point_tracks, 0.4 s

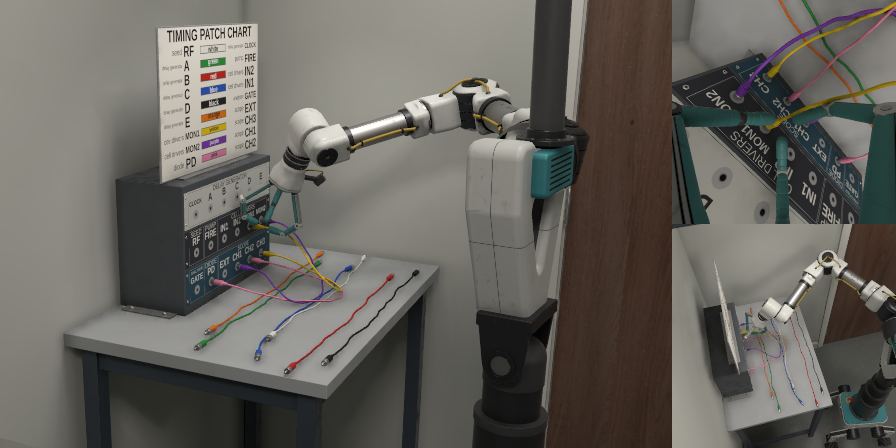R -175 20 2001, -41 77 50, -13 49 -86, 28, tips 0 -19 168, 16 10 168, -22 9 168. Base. Camera 656, 2 -97 -26
0: (279.4, 191.2, 1.941)
1: (262.0, 226.6, 2.021)
2: (257.9, 236.8, 1.980)
3: (0.000, -0.019, 0.168)
4: (0.016, 0.010, 0.168)
5: (-0.022, 0.009, 0.168)
base: (0.000, 0.000, 0.000)

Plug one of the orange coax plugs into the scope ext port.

0: (297.1, 174.1, 1.941)
1: (289.5, 216.5, 2.014)
2: (280.4, 222.6, 1.977)
3: (0.000, -0.018, 0.167)
4: (0.016, 0.009, 0.168)
5: (-0.017, 0.009, 0.167)
